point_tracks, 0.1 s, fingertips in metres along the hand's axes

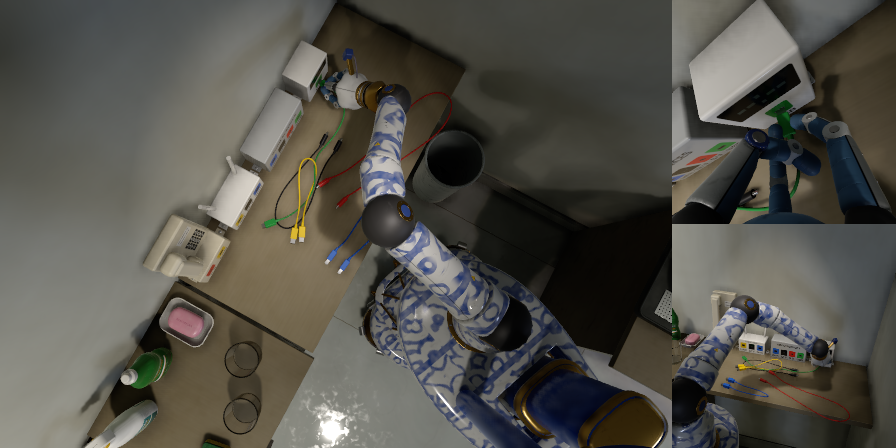R -22 -351 1355, -59 -34 73, 78 -1 63, 21, tips 0 28 102, 9 12 147, -12 -4 144. Base. Camera 1360, -1 -11 -99
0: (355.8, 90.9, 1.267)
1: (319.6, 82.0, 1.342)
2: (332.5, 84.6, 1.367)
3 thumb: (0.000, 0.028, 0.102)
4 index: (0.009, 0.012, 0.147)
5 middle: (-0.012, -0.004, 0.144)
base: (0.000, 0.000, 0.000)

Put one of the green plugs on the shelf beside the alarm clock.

0: (351.6, 91.9, 1.265)
1: (320.2, 82.2, 1.347)
2: (328.8, 83.8, 1.363)
4 index: (-0.005, 0.000, 0.138)
5 middle: (0.006, -0.001, 0.136)
